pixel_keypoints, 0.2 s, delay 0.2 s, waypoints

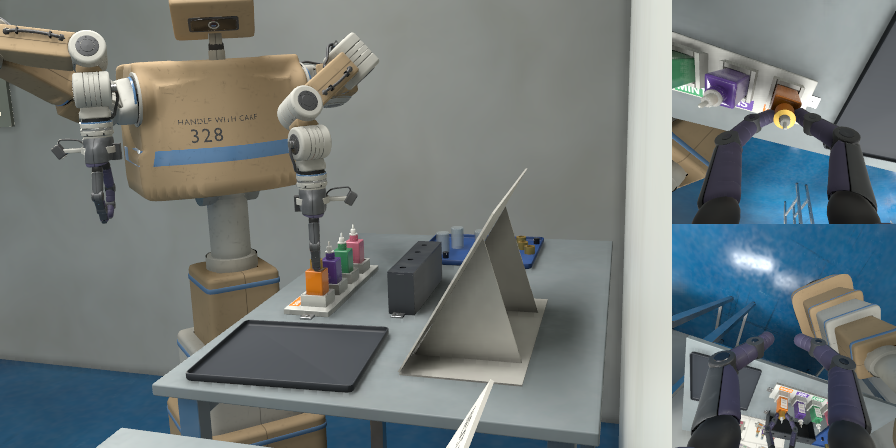R -443 -21 1534, 5 98 22, -4 -21 98, 23, tips 0 -20 146, 0 20 146. L -39 73 1579, 5 98 22, 1 22 -98, 19, tips 0 19 145, 0 -17 146. Base. Camera 1357, -5 -98 -21

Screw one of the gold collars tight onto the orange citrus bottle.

R264390500270484502274479498i500500500 L476465500474555508485551493t500488496i500517493 B500500499
